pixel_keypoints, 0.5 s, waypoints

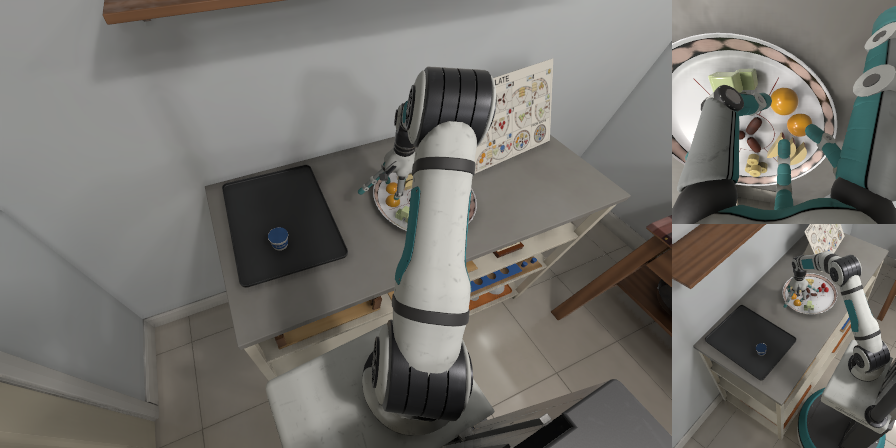R 191 -117 1008, 0 61 79, 4 -79 61, 59, tips 0 -37 147, 113 -37 129, 22 30 147, -22 31 146, -113 -37 129. Base. Camera 1640, 0 -61 -79

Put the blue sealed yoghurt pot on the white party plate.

R551402471546464466544429481t500489500i500500500m507509500r494508500l500500500 B500500500
